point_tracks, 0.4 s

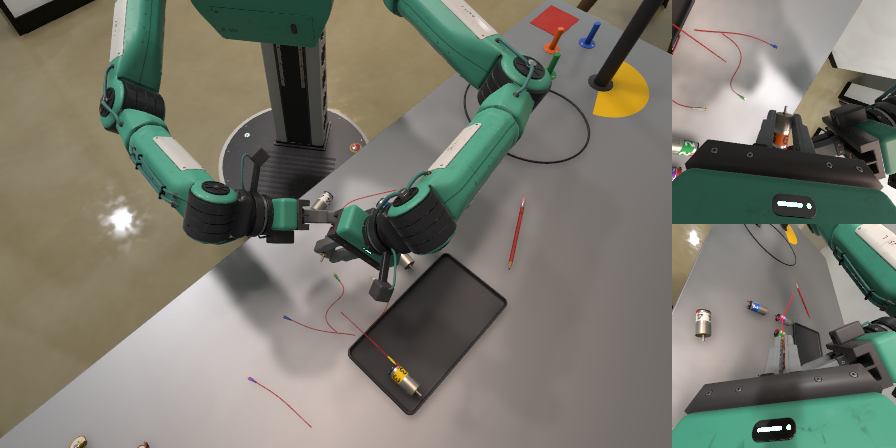R -9 -11 786, 84 3 54, 54 0 -84, 4. L -12 45 775, -61 24 75, -74 -51 -44, 24. Camera 814, 0 -51 -86
0: (265.2, 213.7, 0.721)
1: (326.2, 216.4, 0.796)
2: (333.8, 216.2, 0.776)
10: (376.4, 234.1, 0.684)
11: (318.2, 243.5, 0.765)
12: (337.7, 256.2, 0.784)

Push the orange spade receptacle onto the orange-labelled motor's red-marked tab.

0: (263.6, 216.1, 0.719)
1: (325.4, 219.1, 0.793)
2: (331.8, 218.9, 0.776)
10: (376.6, 233.9, 0.684)
11: (323.8, 246.7, 0.770)
12: (332.7, 252.5, 0.779)
